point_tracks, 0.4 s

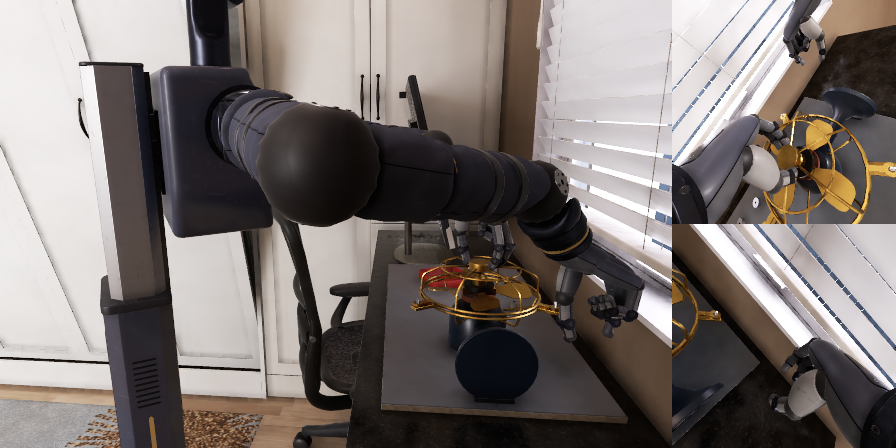R 338 141 633, 3 97 23, 98 -7 16, 25, tips 15 19 124, 15 74 125, 7 44 74, -10 40 66, -21 39 60. L 263 65 868, 1 97 23, -81 -13 58, 33, tips 15 -24 124, 23 -72 125, 7 -72 125, -9 -41 57, -21 -41 52. Base. Camera 454, -2 -97 -23
0: (597.2, 241.8, 0.605)
1: (573.5, 330.4, 0.629)
2: (603.7, 326.9, 0.636)
3: (0.015, 0.019, 0.124)
4: (0.015, 0.074, 0.125)
5: (0.007, 0.044, 0.074)
6: (-0.010, 0.040, 0.066)
7: (-0.021, 0.039, 0.060)
10: (482.4, 193.9, 0.840)
11: (464.5, 256.2, 0.883)
12: (493.2, 261.2, 0.852)
13: (0.015, -0.024, 0.124)
14: (0.023, -0.072, 0.125)
15: (0.007, -0.072, 0.125)
16: (-0.009, -0.041, 0.057)
17: (-0.021, -0.041, 0.052)
base: (0.000, 0.000, 0.000)

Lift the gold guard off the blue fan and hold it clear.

0: (597.1, 241.7, 0.605)
1: (573.4, 330.3, 0.629)
2: (603.4, 326.9, 0.636)
7: (-0.021, 0.039, 0.059)
10: (483.3, 186.1, 0.840)
11: (469.5, 249.4, 0.879)
12: (489.7, 252.7, 0.858)
13: (0.018, -0.049, 0.116)
14: (0.022, -0.058, 0.121)
15: (0.005, -0.058, 0.121)
16: (-0.010, -0.043, 0.056)
17: (-0.021, -0.042, 0.051)
